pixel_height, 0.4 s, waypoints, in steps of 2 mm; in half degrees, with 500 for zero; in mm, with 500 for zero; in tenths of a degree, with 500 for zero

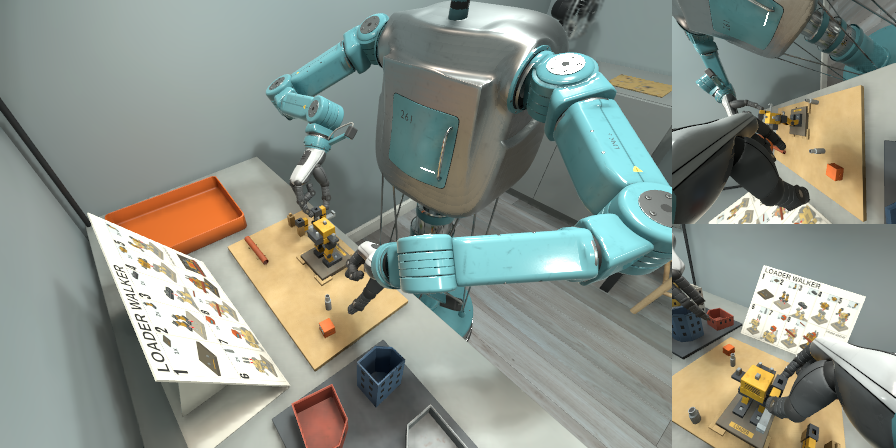R -66 506 613, 26 90 -35, -80 0 -60, 16, tips 15 26 124, 15 68 125, 7 45 63. L 7 494 368, -50 87 -4, 5 -1 -100, 42, tips 15 -7 124, 15 -85 125, 7 -43 74. Base. Camera 1465, -3 67 74, 100 4 0

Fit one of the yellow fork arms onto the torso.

R316210475498497500485t501514496i503487496m500500500 L351288486500500500501t500500500i500500500m500500500 B500500500
